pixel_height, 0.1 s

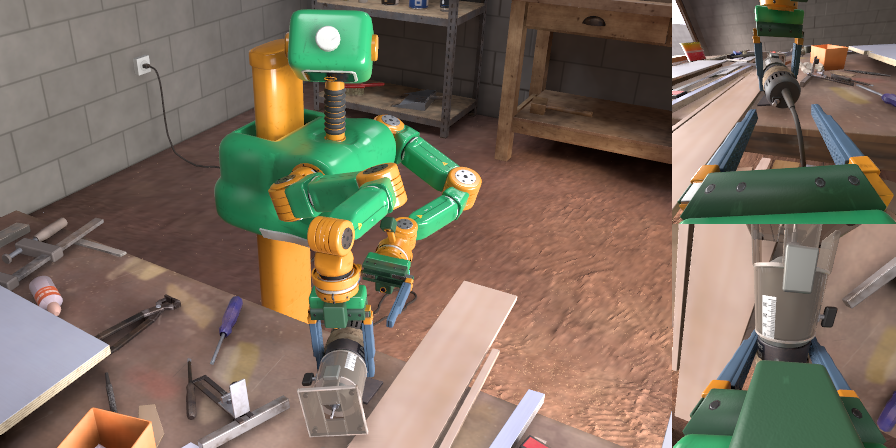R 10 731 853, 9 99 -8, -98 10 16, 65. L 46 726 986, -35 15 -92, -93 -3 35, 80. Camera 772, 0 49 87, 100 1 0

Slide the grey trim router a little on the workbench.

R347359044500504500490 L365312047
